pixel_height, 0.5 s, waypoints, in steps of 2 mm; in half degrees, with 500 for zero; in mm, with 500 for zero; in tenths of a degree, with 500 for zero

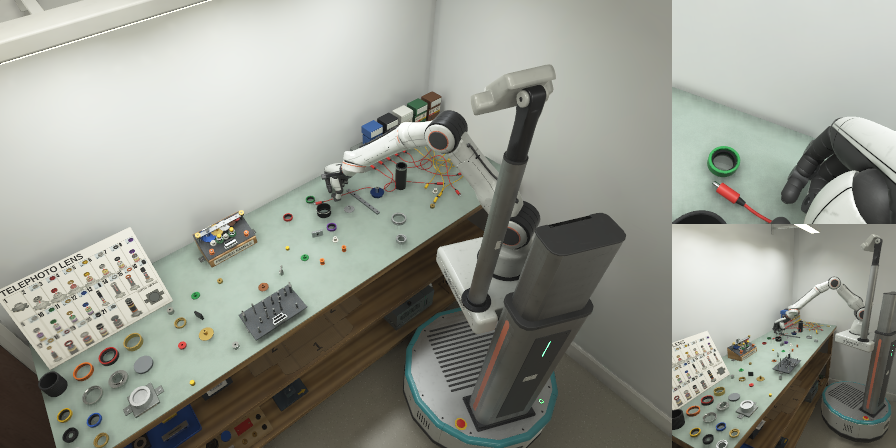R -99 1262 1387, -13 99 -6, -36 1 93, 6, tips 24 47 155, 25 87 156, 9 61 106, -14 57 94, -30 56 85. Base. Camera 2110, -5 72 69, 100 7 0

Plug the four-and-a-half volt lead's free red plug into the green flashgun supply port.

R328201407501500500501t500500499i500500500m500500500r500500500l500500500 B500500500
